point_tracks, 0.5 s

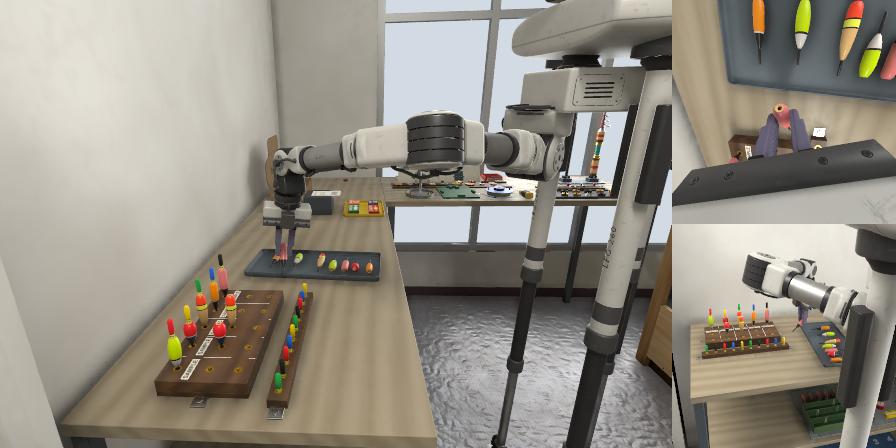R -130 65 957, -13 92 37, 98 5 20, 17. Base. Camera 457, -2 -95 -32
0: (286.8, 204.0, 0.913)
1: (275.3, 249.0, 0.953)
2: (290.3, 249.6, 0.961)
base: (0.000, 0.000, 0.000)

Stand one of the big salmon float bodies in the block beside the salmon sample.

0: (263.8, 218.0, 0.787)
1: (250.4, 257.4, 0.859)
2: (265.3, 256.6, 0.871)
